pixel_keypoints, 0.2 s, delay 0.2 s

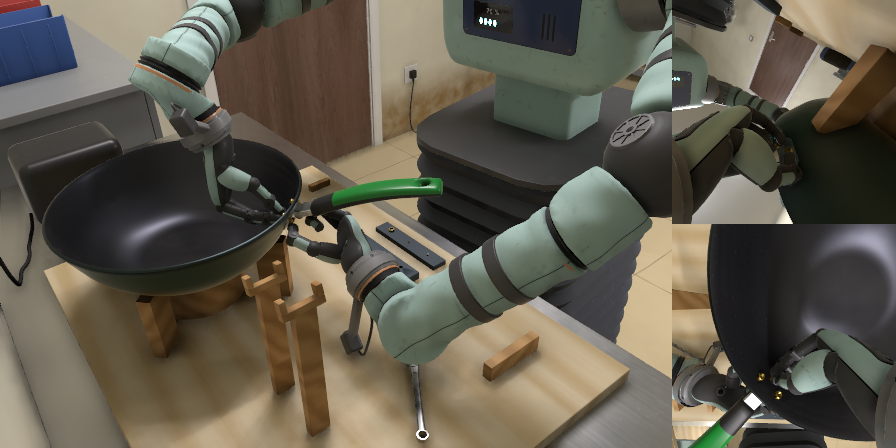R -74 -14 737, 89 45 6, -40 72 57, 0, tips 11 38 103, 18 43 105, 4 44 105. L -57 -8 738, -93 -35 4, -28 65 -71, 6, tips 15 -26 91, 15 -53 92, 6 -36 62. Base. Camera 1397, -7 -83 -56

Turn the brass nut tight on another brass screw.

R354418500445474500439492500t502504499i499497499m500498499 L544540500451497502457481498t500500500m500500500 B500500500
